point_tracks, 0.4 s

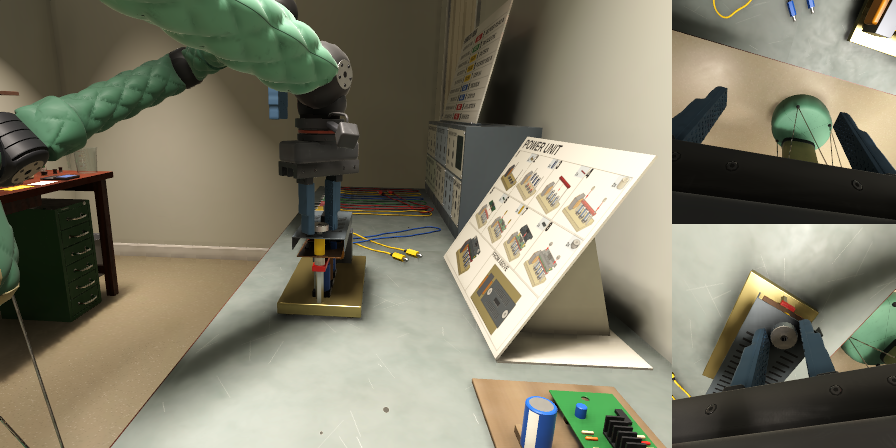R -24 -1 659, -1 97 24, -77 14 -62, 32. L -128 -248 1001, -1 97 24, -4 24 -97, 110. Camera 1107, 1 -97 -24
0: (318.9, 140.1, 0.630)
1: (332.4, 220.0, 0.675)
2: (304.3, 225.0, 0.643)
10: (277.0, 56.0, 0.972)
11: (273.0, 112.7, 0.937)
12: (282.5, 112.7, 1.064)

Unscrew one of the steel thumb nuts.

0: (318.0, 139.9, 0.630)
1: (335.7, 223.1, 0.655)
2: (301.2, 221.4, 0.664)
10: (276.9, 56.1, 0.972)
11: (272.9, 112.8, 0.938)
12: (282.4, 112.7, 1.064)
